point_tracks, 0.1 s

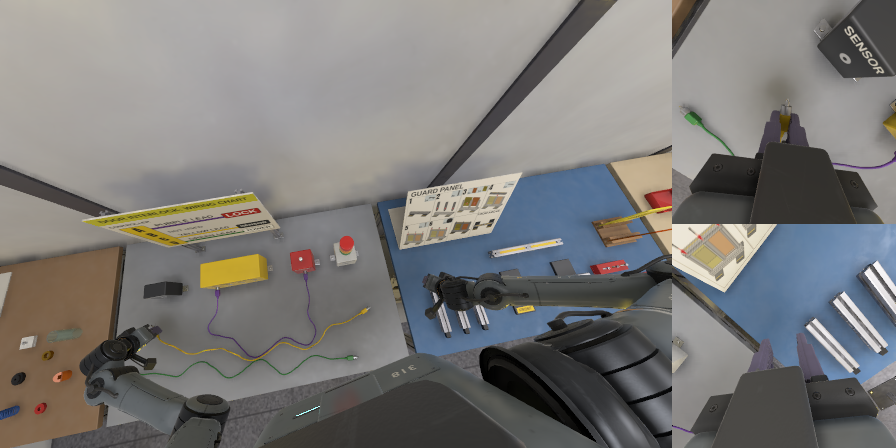R 342 210 800, 9 11 99, 91 39 -13, 36. L -647 388 797, -16 15 97, 73 -65 22, 14. Base. Camera 1761, 0 -31 -95
0: (444.0, 287.7, 0.681)
1: (423.4, 278.5, 0.804)
2: (438.5, 285.2, 0.796)
10: (128.2, 344.7, 0.680)
11: (157.3, 328.4, 0.800)
12: (148.7, 335.6, 0.793)
base: (0.000, 0.000, 0.000)

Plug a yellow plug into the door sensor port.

0: (443.9, 287.7, 0.681)
1: (423.3, 278.4, 0.804)
2: (438.5, 285.2, 0.796)
10: (129.9, 335.3, 0.690)
11: (158.7, 321.3, 0.809)
12: (153.2, 324.3, 0.806)
